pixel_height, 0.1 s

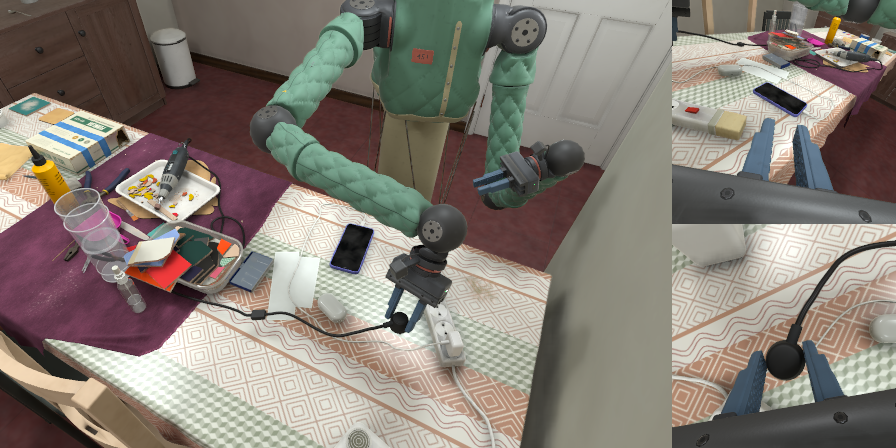R 132 716 432, -30 88 -37, -77 0 64, 37. L 364 662 777, -94 31 -15, -16 0 99, 20. Camera 847, 0 72 70, 100 0 0

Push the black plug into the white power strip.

R403317132500503500490 L479186185500500500500
